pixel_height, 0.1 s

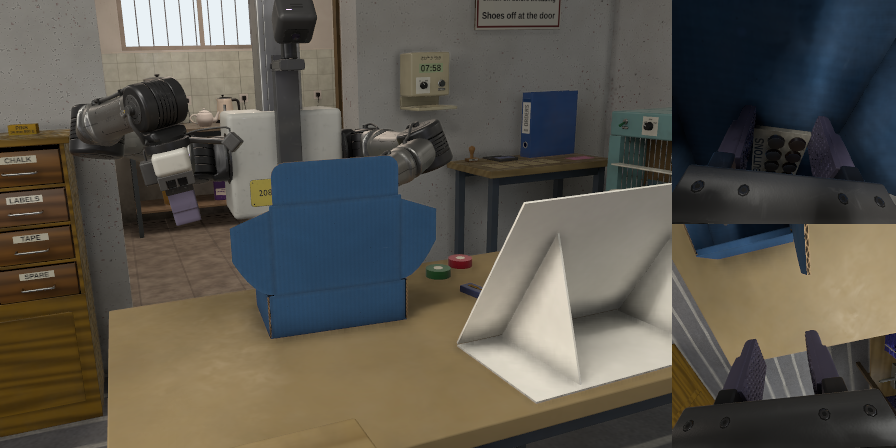R -246 203 927, 16 98 6, 26 2 -97, 42. L -24 413 1062, 0 100 0, -26 0 96, 54. Base. Camera 431, -1 24 97, 100 3 0

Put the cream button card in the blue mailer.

R186211228 L331300015500500500496 B500500500
